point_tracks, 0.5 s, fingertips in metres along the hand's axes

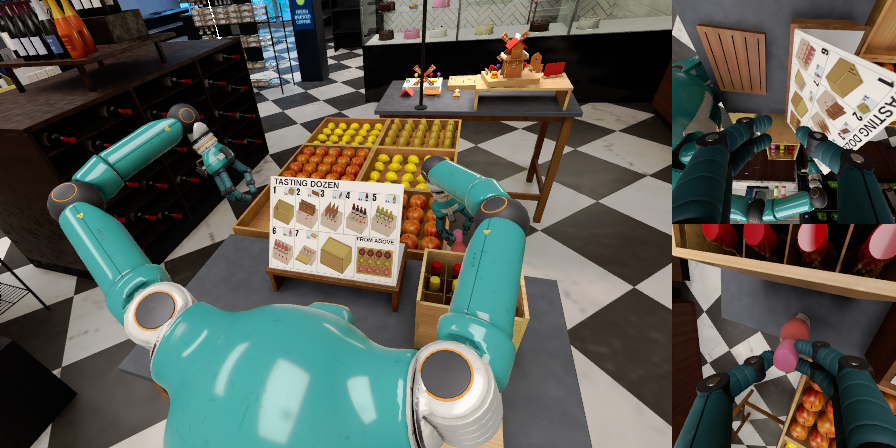R 362 26 1015, 44 72 53, -89 32 31, 18, tips 0 -17 144, 12 19 147, -12 17 147. L -237 -84 923, 56 73 39, 30 -62 72, 26, tips 0 22 146, 12 -21 147, -12 -21 147. Base. Camera 902, -11 -78 -61
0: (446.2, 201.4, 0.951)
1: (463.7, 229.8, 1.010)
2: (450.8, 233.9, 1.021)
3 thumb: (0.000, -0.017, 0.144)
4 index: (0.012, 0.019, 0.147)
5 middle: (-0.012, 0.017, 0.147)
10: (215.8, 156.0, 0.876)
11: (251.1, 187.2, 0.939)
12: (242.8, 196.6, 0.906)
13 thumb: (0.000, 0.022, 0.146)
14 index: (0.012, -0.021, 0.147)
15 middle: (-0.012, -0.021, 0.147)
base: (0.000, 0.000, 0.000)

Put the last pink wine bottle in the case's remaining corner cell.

0: (446.4, 193.0, 0.932)
1: (461.9, 223.9, 0.991)
2: (453.7, 226.2, 0.999)
3 thumb: (0.000, 0.007, 0.132)
4 index: (0.012, -0.003, 0.137)
5 middle: (-0.012, -0.005, 0.138)
10: (215.9, 156.1, 0.877)
11: (251.2, 187.3, 0.940)
12: (242.8, 196.8, 0.907)
